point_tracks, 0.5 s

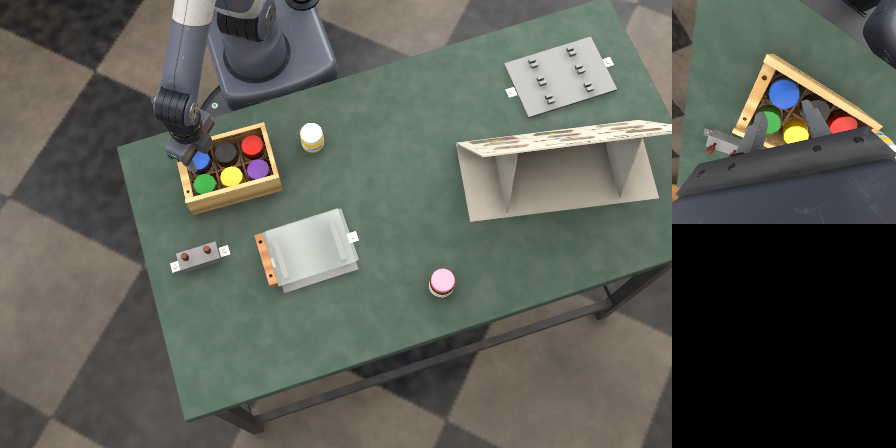R -298 -149 1706, 3 34 94, 47 -84 29, 51. Base. Camera 1652, -5 -33 -94
0: (186.4, 129.8, 1.593)
1: (189.3, 168.1, 1.696)
2: (206.3, 141.5, 1.716)
base: (0.000, 0.000, 0.000)

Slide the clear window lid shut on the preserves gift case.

0: (215.2, 141.2, 1.557)
1: (213.4, 184.5, 1.648)
2: (220.2, 161.6, 1.676)
